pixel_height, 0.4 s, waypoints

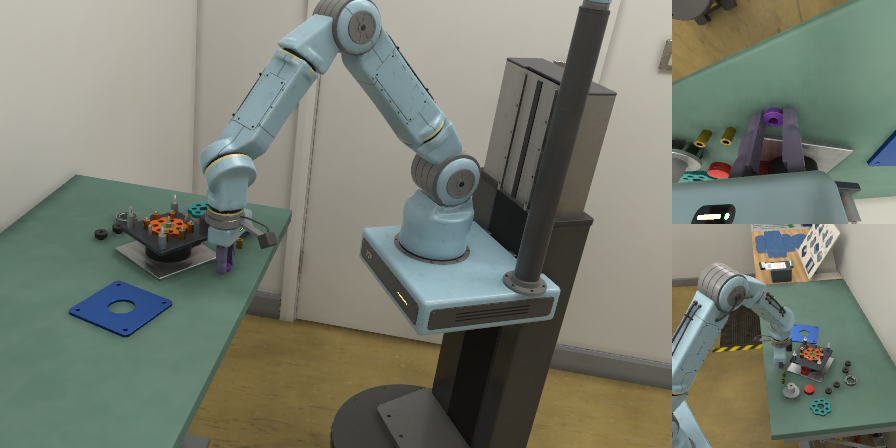R -132 678 1176, 0 100 0, -29 0 -96, 21. Base. Camera 692, 5 44 90, 99 -11 0

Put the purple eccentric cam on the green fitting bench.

R222265014500500500515 B500500500
